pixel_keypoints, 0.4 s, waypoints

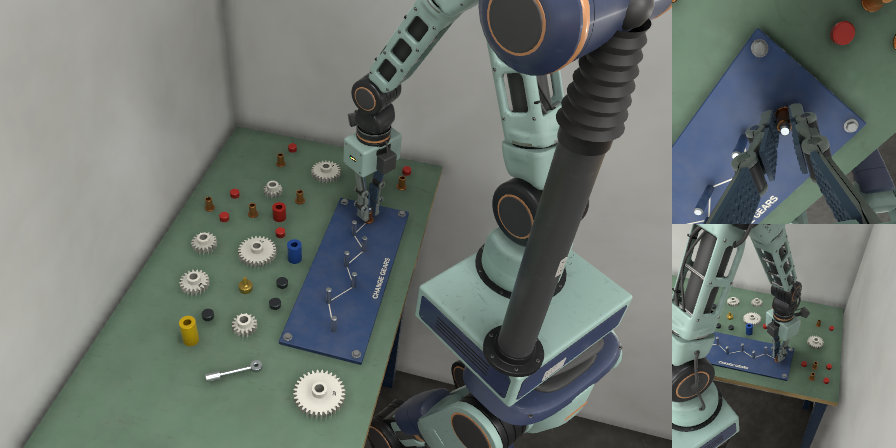R 66 -33 1391, -2 71 70, 78 -43 45, 14. Camera 992, 2 -71 -70

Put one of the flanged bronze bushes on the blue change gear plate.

R534406501523481499539467502
